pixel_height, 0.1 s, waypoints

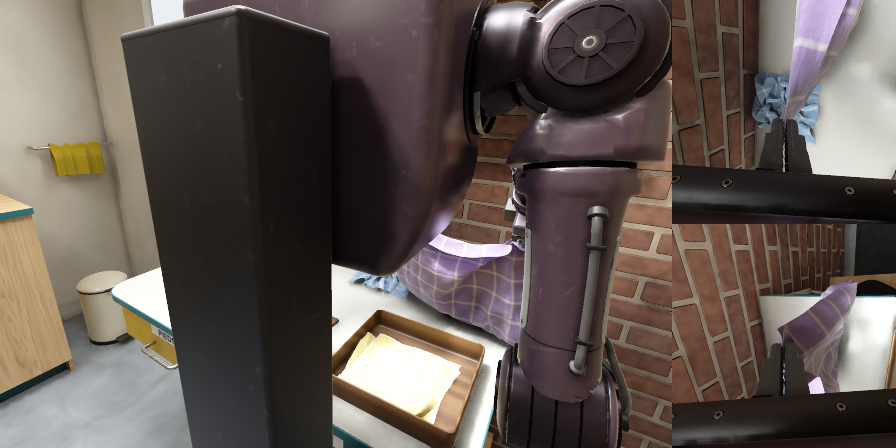R 398 251 650, 35 79 51, -45 61 -65, 2. L 153 252 817, 34 79 50, -44 61 -66, 2. Base. Camera 530, 0 32 95, 100 -1 0

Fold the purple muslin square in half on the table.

R530227309500499500499 L395203309500500500498 B500500500
